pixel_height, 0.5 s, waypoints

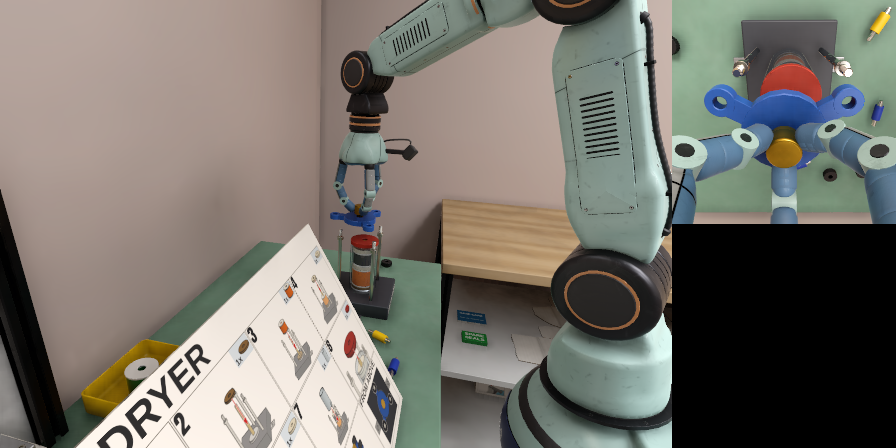R 55 236 749, 0 100 1, -70 0 -71, 18, tips 0 -17 146, 15 9 146, -14 8 146. Base. Camera 448, 1 35 94, 100 -3 0

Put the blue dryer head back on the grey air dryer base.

R365212201499500499485t500512494i486492492m515491491 B500500500
